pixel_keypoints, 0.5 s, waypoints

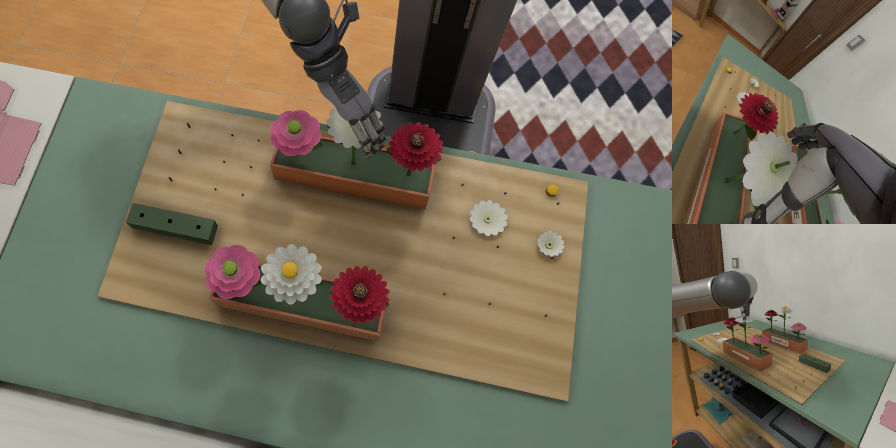R 30 -165 959, 1 32 95, 64 72 -25, 81, tips 13 -18 99, 18 97 100, 3 97 101, -10 98 98. Base. Camera 1859, -1 -32 -95

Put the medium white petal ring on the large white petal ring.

R538267443513301451556366450t500500500i500500500m500500500r500500500 B500500500
